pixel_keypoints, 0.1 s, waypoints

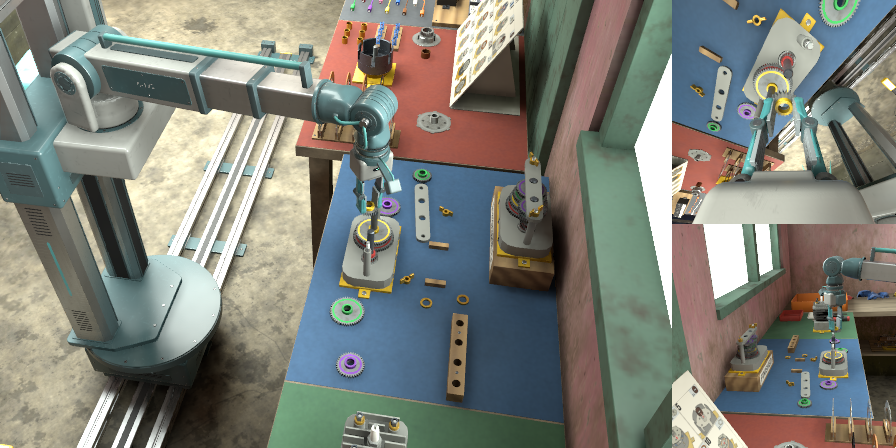R 67 -45 1385, 0 69 72, -90 31 -30, 22. Camera 1134, 0 -70 -72

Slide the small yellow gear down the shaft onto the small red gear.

R537424496541487495528493497
